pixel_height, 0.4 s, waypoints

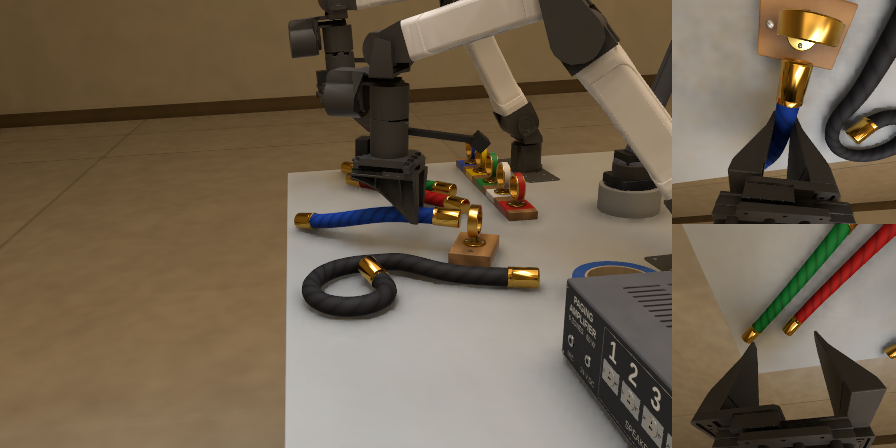R 51 256 1330, 5 100 -2, 11 -3 -99, 75. L 105 326 949, -3 100 1, -38 0 -93, 22. Camera 383, -2 33 94, 100 5 0

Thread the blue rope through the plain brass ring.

R367122127 L418215055500500500490
